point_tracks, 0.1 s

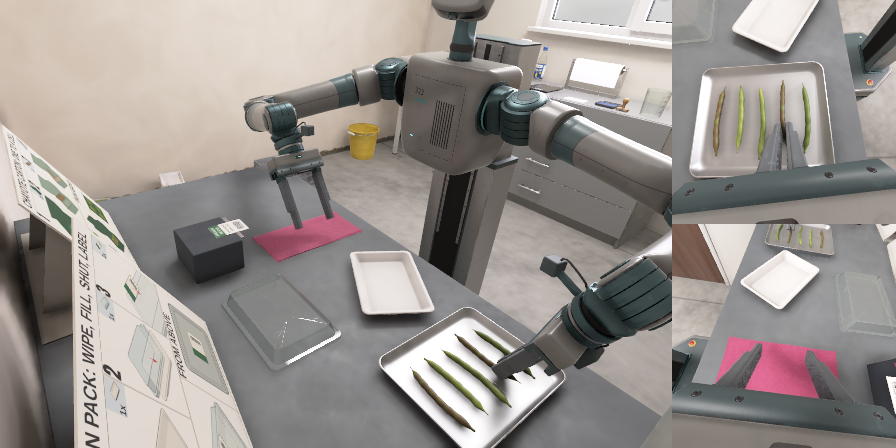R -54 -13 1014, 32 95 0, -81 27 -53, 80. L 280 238 691, -33 60 73, 74 -32 59, 9. Base. Camera 567, 4 -86 -51
0: (297.2, 171.2, 1.014)
1: (329.5, 212.6, 1.040)
2: (295.4, 223.4, 0.988)
10: (555.6, 338.1, 0.603)
11: (507.8, 362.0, 0.699)
12: (499.2, 371.0, 0.682)
base: (0.000, 0.000, 0.000)

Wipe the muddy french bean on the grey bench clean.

0: (297.4, 171.8, 1.015)
1: (329.7, 213.2, 1.041)
2: (295.6, 224.0, 0.989)
10: (556.3, 335.9, 0.601)
11: (508.2, 360.3, 0.697)
12: (499.8, 369.1, 0.681)
